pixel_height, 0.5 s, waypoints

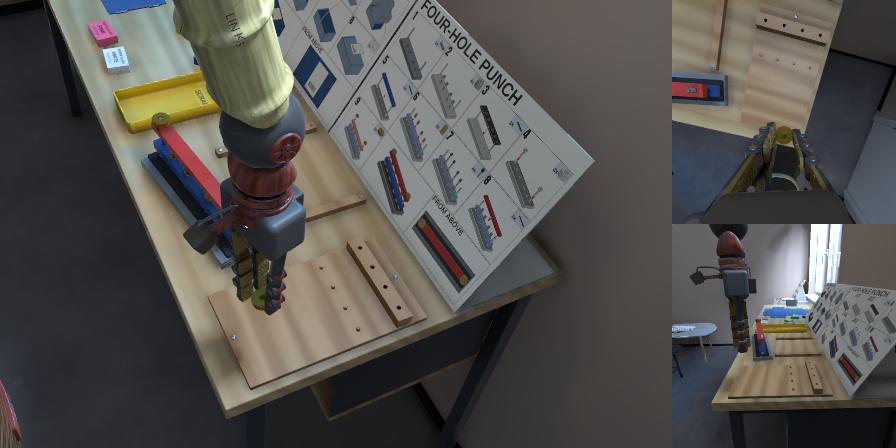R -27 738 518, 1 100 1, 68 0 -73, 25. Camera 869, 7 76 65, 100 -9 0

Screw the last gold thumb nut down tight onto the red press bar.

R244216154499422501492
